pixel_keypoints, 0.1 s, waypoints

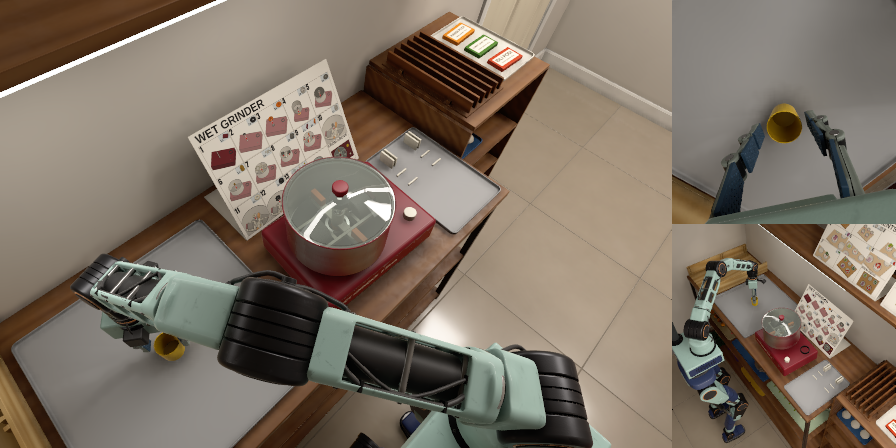R -355 241 845, -3 55 84, 98 -13 12, 67. Base. Camera 926, 4 -54 -84

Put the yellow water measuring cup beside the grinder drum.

R310645509308679508351669508 B500500500
